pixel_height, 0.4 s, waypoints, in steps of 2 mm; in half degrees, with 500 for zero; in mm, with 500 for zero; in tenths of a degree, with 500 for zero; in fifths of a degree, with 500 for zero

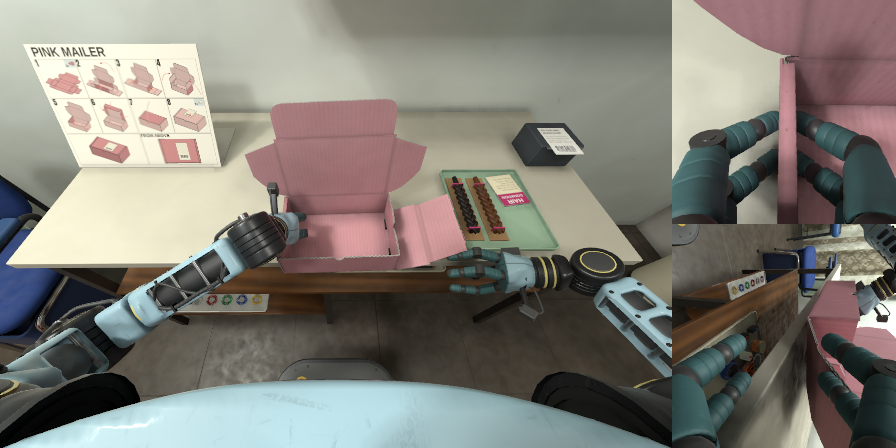R 255 500 210, -91 38 16, -38 -92 5, 60, tips 19 -38 131, 19 38 131, -19 38 131, -19 -38 131. L -116 493 332, 1 76 65, 100 -3 2, 3, tips 19 11 129, 19 -8 128, -19 -8 128, -19 11 126. Base. Head 0 56. Camera 1281, 0 83 56, 100 0 0

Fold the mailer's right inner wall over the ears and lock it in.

R451253415500456485501t500500500i500500500m500501500r500499500 L288224390502499500497t500480489i500529480m500527482r500482490 B499499500 E502497
